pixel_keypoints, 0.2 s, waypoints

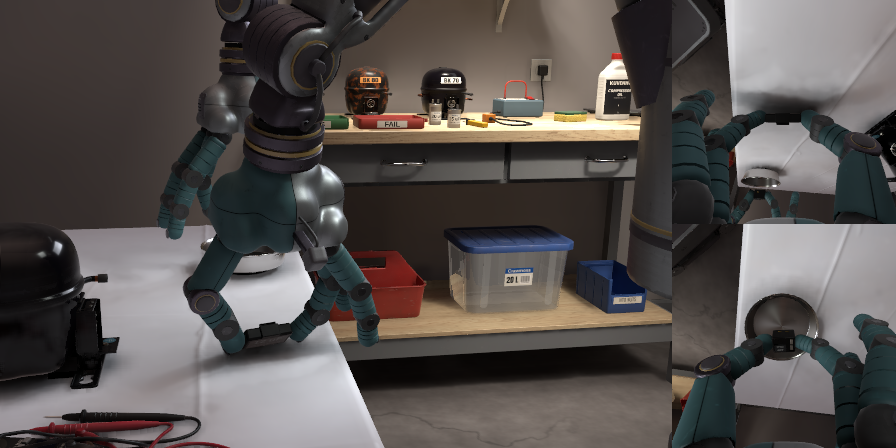R -155 -14 1238, -4 97 23, -91 6 -41, 32, tips 0 -32 232, 37 124 232, 0 29 234, -37 124 232. L -85 127 904, -12 86 50, -91 11 -40, 56, tips 0 42 232, 37 -123 233, 0 -42 235, -37 -124 232. Camera 359, 1 -97 -23

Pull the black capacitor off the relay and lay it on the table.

R408384501418489498396490503t500512496i500500500m500483494r500500500 L437525498398657498461640500t500503500i500500500m500499500r500499500
